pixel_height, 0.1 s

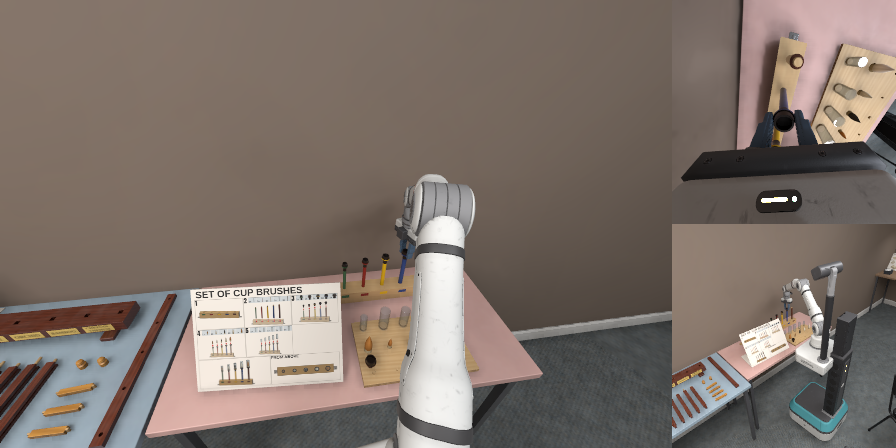R 255 609 717, 0 100 -2, 42 -2 -91, 30. Base. Camera 819, 0 56 83, 100 0 0

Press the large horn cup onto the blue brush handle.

R405252207500500500515 B500500500
